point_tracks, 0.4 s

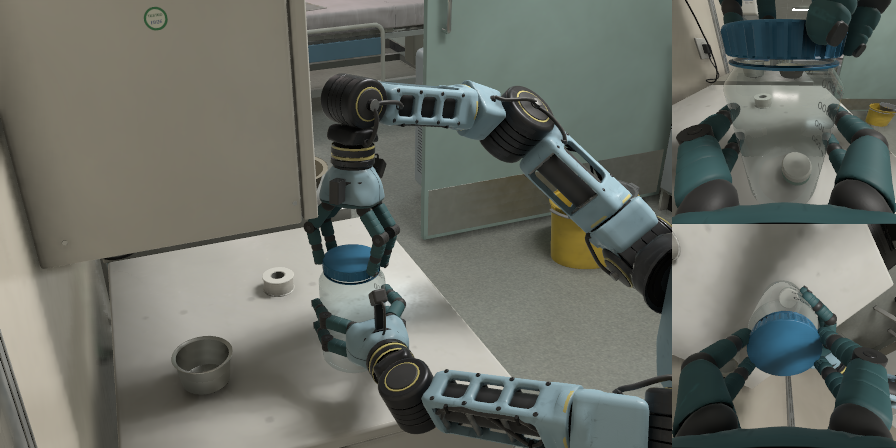R 21 46 1007, -1 95 33, 88 16 -45, 65, tips 19 -40 130, 19 41 131, -19 42 131, -19 -40 131. L 27 125 1042, -29 -36 88, 95 -17 25, 89, tips 19 52 132, 19 -53 132, -19 -53 132, -19 52 132. Camera 675, -4 -89 -46
0: (351.5, 173.6, 0.968)
1: (324.1, 250.0, 1.026)
2: (377.1, 261.2, 0.988)
3: (0.019, -0.040, 0.130)
4: (0.019, 0.041, 0.131)
5: (-0.019, 0.042, 0.131)
6: (-0.019, -0.040, 0.131)
10: (382.0, 350.9, 0.935)
11: (387.9, 300.9, 1.055)
12: (317.4, 315.9, 1.028)
13: (0.019, 0.052, 0.132)
14: (0.019, -0.053, 0.132)
15: (-0.019, -0.053, 0.132)
16: (-0.019, 0.052, 0.132)

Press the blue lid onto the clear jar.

0: (352.6, 174.8, 0.966)
1: (326.0, 251.1, 1.024)
2: (374.4, 262.1, 0.989)
3: (0.019, -0.041, 0.130)
4: (0.019, 0.043, 0.131)
5: (-0.019, 0.044, 0.131)
6: (-0.019, -0.041, 0.131)
10: (381.5, 351.1, 0.935)
11: (382.6, 302.0, 1.053)
12: (321.6, 315.1, 1.030)
13: (0.019, 0.035, 0.133)
14: (0.019, -0.027, 0.133)
15: (-0.019, -0.028, 0.133)
16: (-0.019, 0.027, 0.132)
